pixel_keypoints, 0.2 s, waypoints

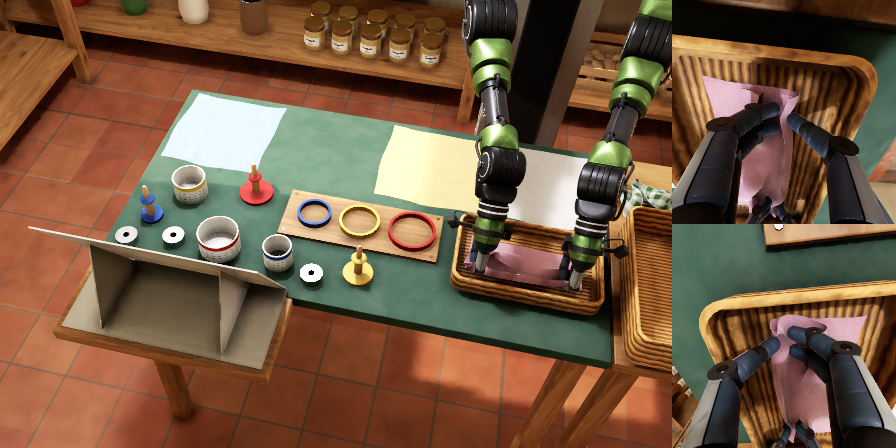R 306 85 1456, -1 64 77, 23 -75 63, 8, tips 0 -13 146, 12 12 146, -12 12 147. L 490 120 1430, -1 64 77, -22 74 -63, 7, tips 0 12 146, 12 -13 146, -12 -12 147. Base. Camera 1187, 1 -65 -76

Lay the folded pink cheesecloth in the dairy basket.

R651503503640561504641550501t500505500i500496500m500495500 L746529503730587504730575501t500495499i500505500m500505500 B500500500
